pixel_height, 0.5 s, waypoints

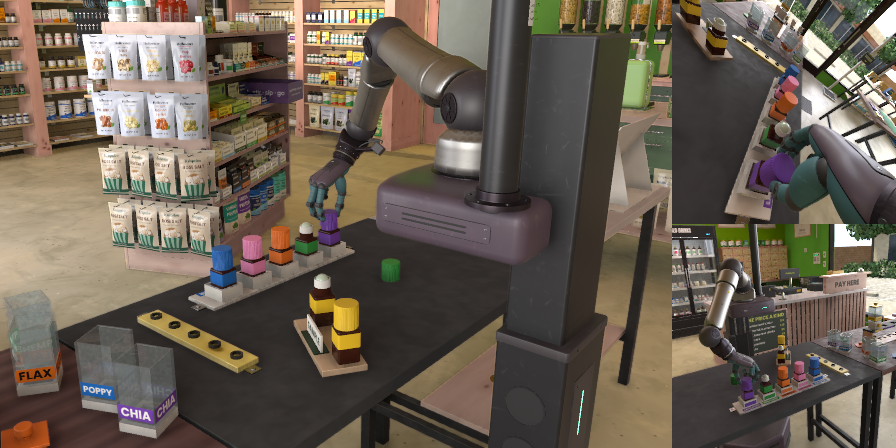R -16 469 1559, 0 100 0, -80 0 -60, 34, tips 15 23 124, 24 73 125, 6 72 124, -10 40 63, -21 39 57. Base. Camera 582, 0 30 95, 100 0 0

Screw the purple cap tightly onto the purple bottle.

R328213113500637502485t505535487i497479494m500482494r500500495l500500496 B499500500
